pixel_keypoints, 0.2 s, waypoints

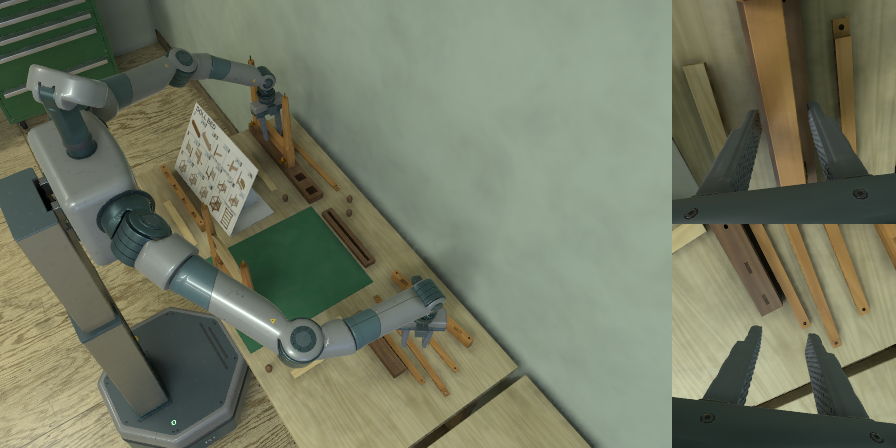R 220 333 1602, -1 60 80, 100 3 -1, 46. L -251 -356 2255, 4 66 75, 83 -44 34, 48. Base. Camera 2448, 2 -60 -80

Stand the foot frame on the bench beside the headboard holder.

R582645500 L432328500440362497433367503 B500500500
